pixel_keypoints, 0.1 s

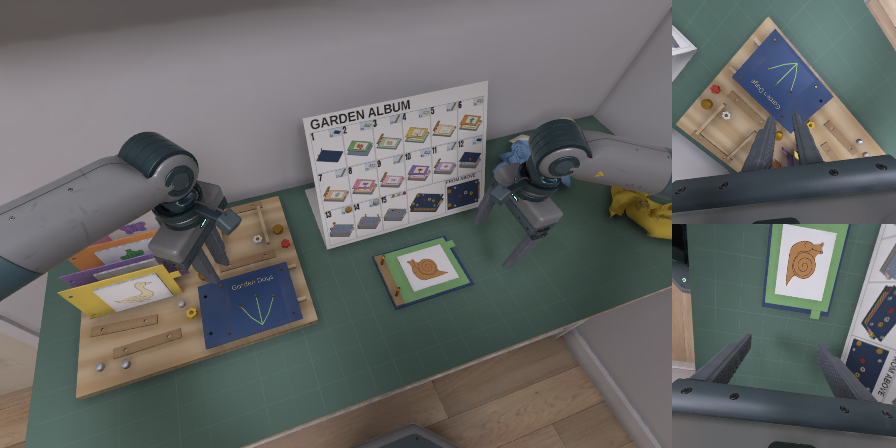R 337 34 762, -1 58 82, -32 -78 54, 104. L -217 80 649, 0 58 82, -29 78 -55, 27. Base. Camera 1522, 1 -57 -82

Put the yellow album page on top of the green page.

R680470500673558500641489500 L302511466328585470336550473 B500500500
